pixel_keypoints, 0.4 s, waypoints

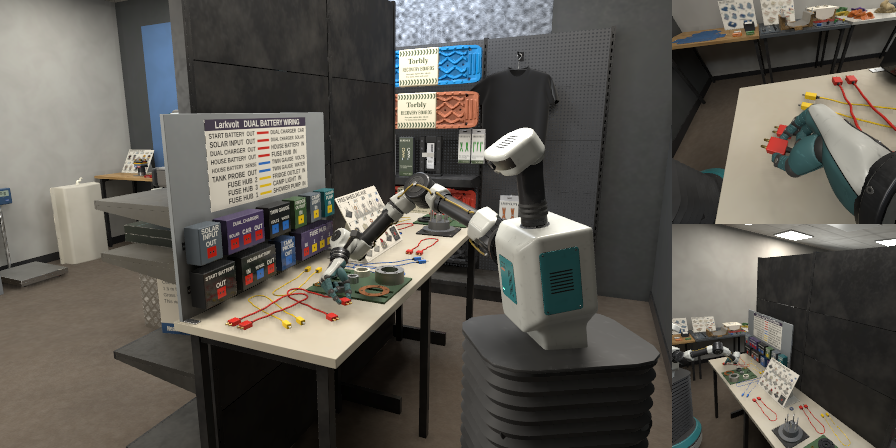R 21 232 1529, 39 85 -34, -81 15 -56, 11, tips 15 28 124, 15 64 125, 7 44 63, -10 42 57, -22 41 51. Base. Camera 1453, -2 -98 -21

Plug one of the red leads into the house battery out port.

R491553499508603496503605501t501514496i502487496m500500500r500501499l500500500 B500500500
